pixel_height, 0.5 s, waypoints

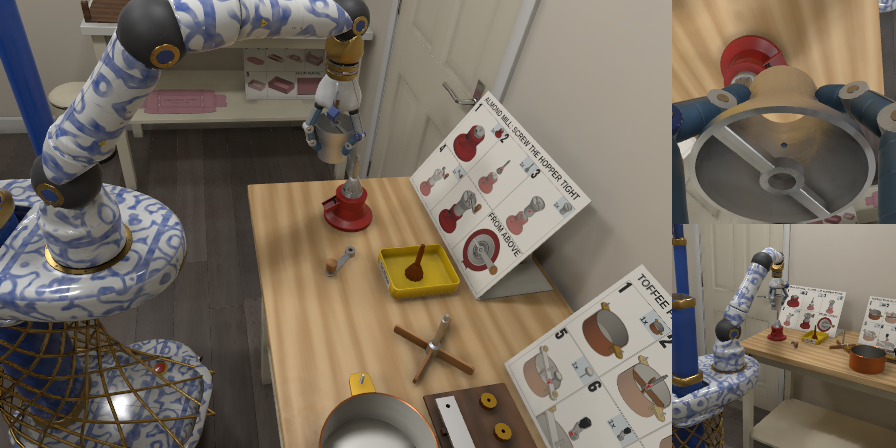R 52 552 854, 0 100 0, -80 0 60, 50, tips 0 -34 146, 28 16 146, -29 17 146. Base. Camera 788, 7 67 74, 99 -11 0

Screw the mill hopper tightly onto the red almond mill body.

R357152187500467499485t500530487i463481478m537478476
